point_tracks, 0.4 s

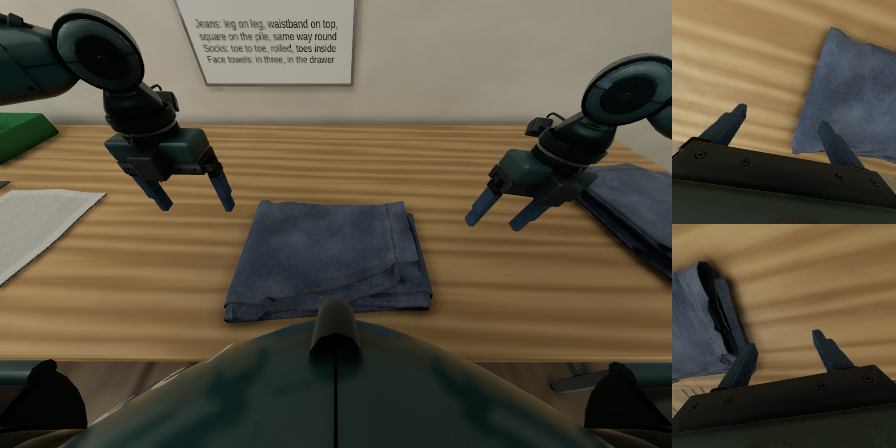R 281 -6 394, -14 66 74, 99 10 11, 77. L -239 -37 384, 0 67 74, 100 1 -1, 100. Base. Head 0 48. Camera 1212, 0 -67 -74
0: (553.5, 160.4, 0.306)
1: (469.1, 216.7, 0.389)
2: (519.4, 222.2, 0.399)
10: (153.6, 133.9, 0.295)
11: (230.0, 202.1, 0.383)
12: (160.6, 201.2, 0.384)
base: (0.000, 0.000, 0.000)
head: (-0.001, 0.837)

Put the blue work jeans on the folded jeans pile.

0: (489.4, 168.8, 0.328)
1: (421.0, 219.0, 0.409)
2: (465.8, 225.9, 0.422)
10: (153.7, 134.0, 0.295)
11: (230.1, 202.1, 0.383)
12: (160.7, 201.2, 0.384)
head: (-0.002, 0.837)
